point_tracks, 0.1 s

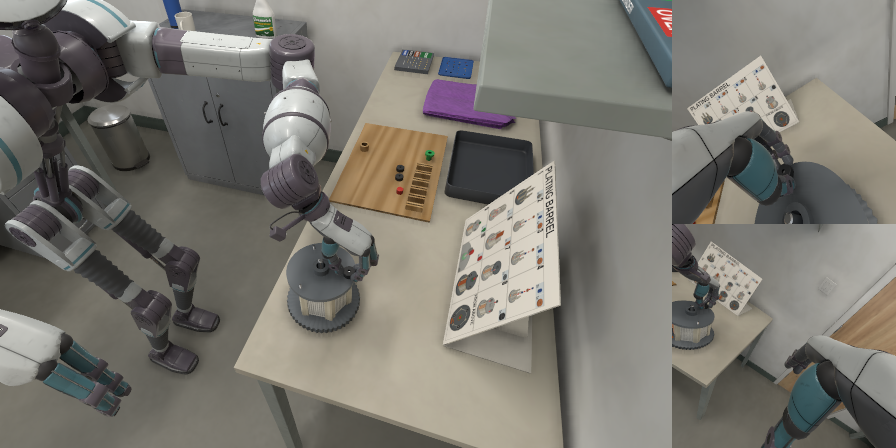R -353 205 505, 2 68 73, 96 19 -20, 119, tips 21 -14 152, 30 130 154, 6 130 155. L 27 101 848, 2 67 74, -98 -14 15, 16, tips 22 -40 153, 34 -76 155, 8 -76 154. Base. Camera 844, -2 -68 -73
0: (9.8, 336.3, 0.417)
1: (26.1, 364.5, 0.519)
2: (112.8, 392.3, 0.492)
3: (0.021, -0.014, 0.152)
4: (0.030, 0.130, 0.154)
5: (0.006, 0.130, 0.155)
10: (347.6, 233.3, 0.759)
11: (339.4, 267.2, 0.851)
12: (355.3, 269.7, 0.845)
13: (0.022, -0.040, 0.153)
14: (0.034, -0.076, 0.155)
15: (0.008, -0.076, 0.154)
base: (0.000, 0.000, 0.000)

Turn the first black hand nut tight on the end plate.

0: (10.9, 336.1, 0.418)
1: (26.5, 364.4, 0.519)
2: (113.4, 392.3, 0.492)
10: (348.4, 232.5, 0.760)
11: (344.0, 265.8, 0.853)
12: (351.8, 270.2, 0.844)
13: (0.024, -0.071, 0.141)
14: (0.031, -0.061, 0.149)
15: (0.008, -0.063, 0.148)
